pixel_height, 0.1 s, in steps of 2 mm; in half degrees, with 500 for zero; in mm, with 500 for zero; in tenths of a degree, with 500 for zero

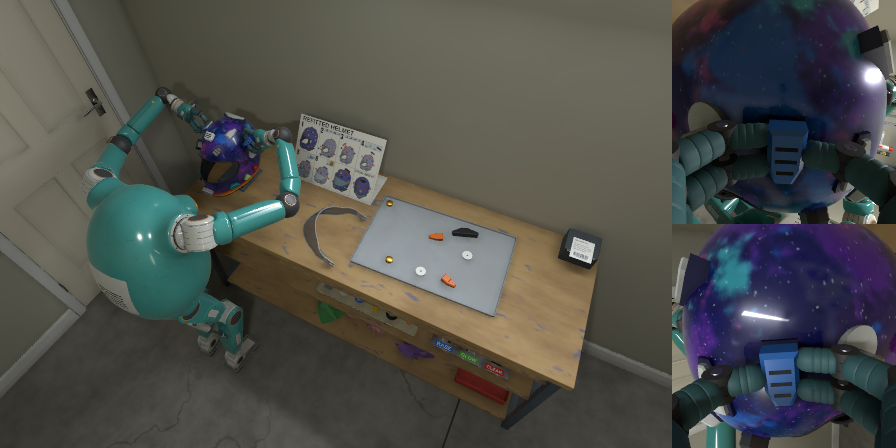R -436 1154 1366, -76 47 45, 40 88 -25, 18, tips 0 -20 129, 12 15 130, -12 16 130. L -628 1154 1470, 78 47 -41, 42 -88 -22, 18, tips 0 19 129, 12 -16 130, -12 -16 130. Base. Camera 2211, -4 79 62, 100 5 0

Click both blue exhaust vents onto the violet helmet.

R246141528500500500486t500513494i500487492m500490496 L208127527500500500485t500487494i500512493m500510495 B500500500
